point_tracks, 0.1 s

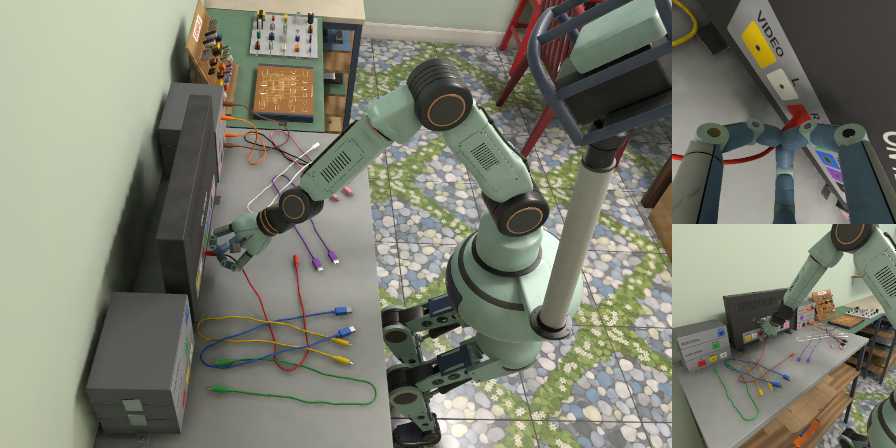R -265 66 1342, -78 43 46, -32 -90 31, 1, tips 0 -10 133, 5 2 130, -8 5 133. Base. Camera 1123, 9 -68 -73
0: (254.8, 229.6, 1.287)
1: (217.6, 256.9, 1.339)
2: (215.2, 248.3, 1.346)
3: (0.000, -0.010, 0.133)
4: (0.005, 0.002, 0.130)
5: (-0.008, 0.005, 0.133)
base: (0.000, 0.000, 0.000)

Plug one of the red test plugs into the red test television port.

0: (254.0, 230.7, 1.291)
1: (214.5, 256.0, 1.339)
2: (212.4, 247.7, 1.345)
3: (0.000, 0.003, 0.123)
4: (-0.007, -0.004, 0.119)
5: (0.010, -0.006, 0.117)
